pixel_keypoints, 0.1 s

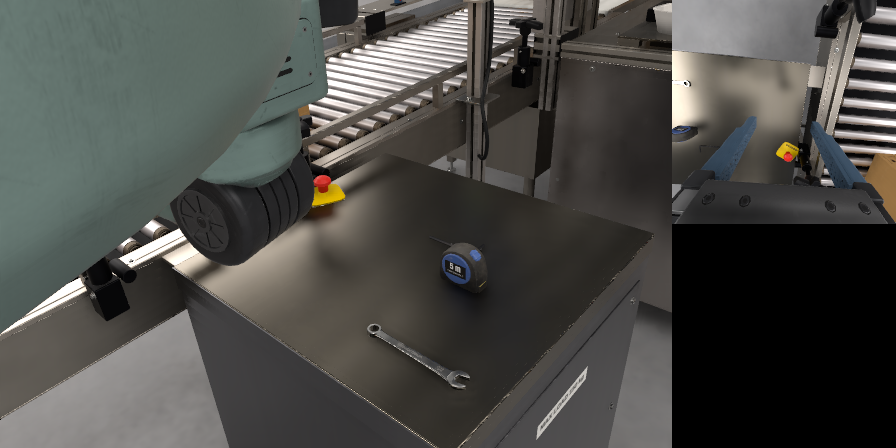R -196 -163 938, 10 85 51, -70 -31 65, 80. Camera 1420, -10 -85 -51

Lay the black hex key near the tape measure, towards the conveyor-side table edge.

R363240500390355514369344487
